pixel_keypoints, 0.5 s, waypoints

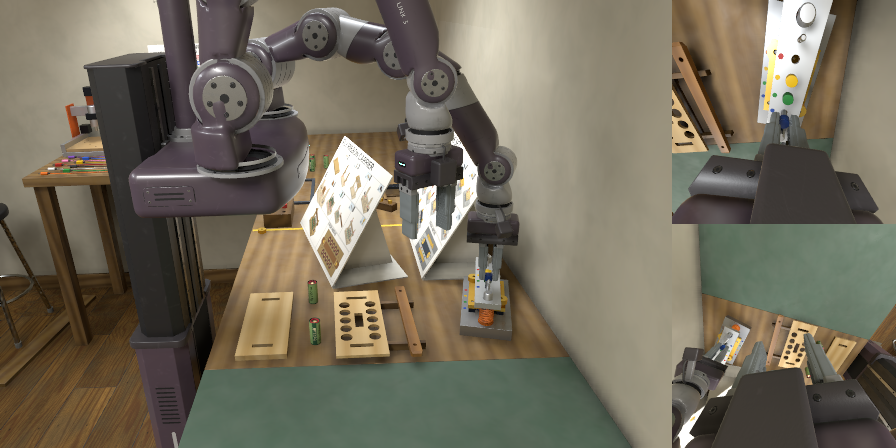R 144 2 832, 4 92 39, -89 21 -41, 55. L 310 98 1068, 4 92 38, 97 6 -24, 14. Base. Camera 1488, -3 -92 -39

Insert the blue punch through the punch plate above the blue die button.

R591390500608493500570508500 L654498506657579506643578504 B500500500
